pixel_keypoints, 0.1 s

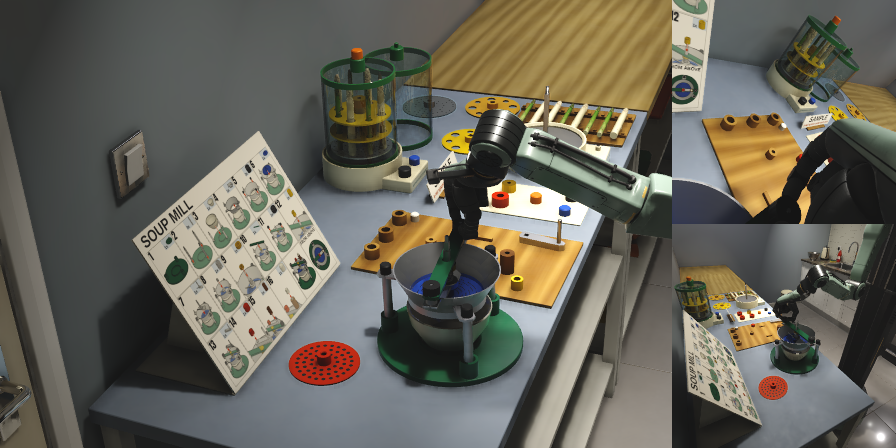R 215 10 1780, 6 86 51, -16 -50 85, 10, tips 22 36 129, 25 75 130, 8 54 76, -13 52 67. Base. Camera 1059, -6 -87 -49

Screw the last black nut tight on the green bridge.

R624414500625512503621502498t507525486i504477487m500500500r500500500 B500500500
